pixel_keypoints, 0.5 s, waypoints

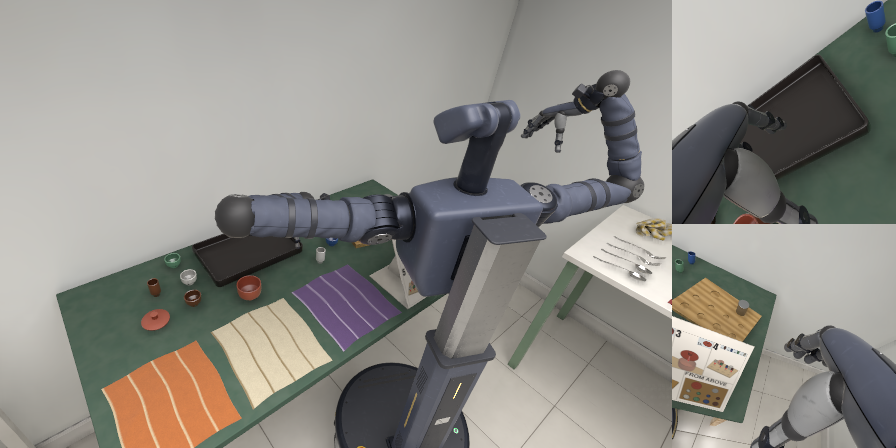R 627 -253 1151, -18 84 51, -47 -53 71, 96, tips 15 -12 123, 21 106 124, 4 106 125, -13 107 122, -28 104 102. L -167 42 1279, -7 80 60, 66 49 -57, 96, tips 15 12 123, 23 -101 126, 7 -106 126, -10 -41 65, -21 -39 59. Base. Camera 1760, 7 -80 -59

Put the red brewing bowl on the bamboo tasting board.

R721317500t500500500i500500500 L411512422427568433401545421t500500500i500496498m500500500r500500500l500500500 B500500500
